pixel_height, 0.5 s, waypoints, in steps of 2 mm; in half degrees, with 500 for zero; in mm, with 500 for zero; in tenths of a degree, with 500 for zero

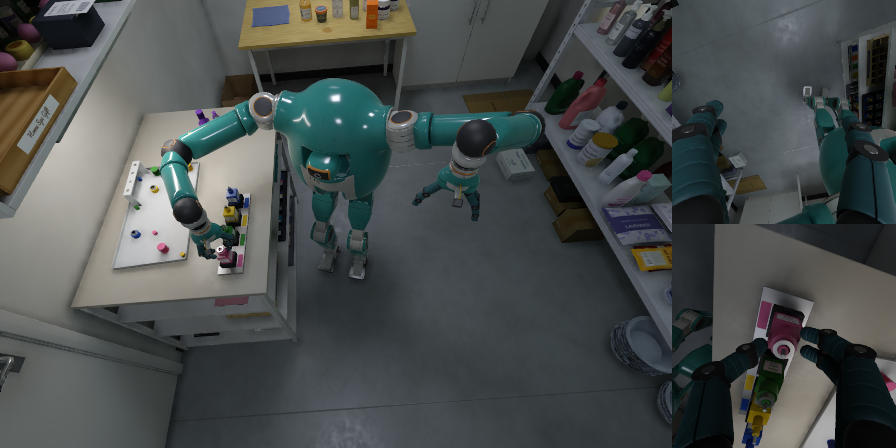R -432 917 471, 1 100 0, -92 1 -38, 36, tips 0 -27 146, 12 26 147, -12 26 147. L 248 680 458, 0 100 0, -96 0 28, 126, tips 0 75 145, 12 -74 147, -12 -74 147. Base. Camera 1874, -4 85 52, 100 5 0

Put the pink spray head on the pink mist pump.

R209239492499484500500t500500500i500501500m500499500 L445206597500500500500 B501500500
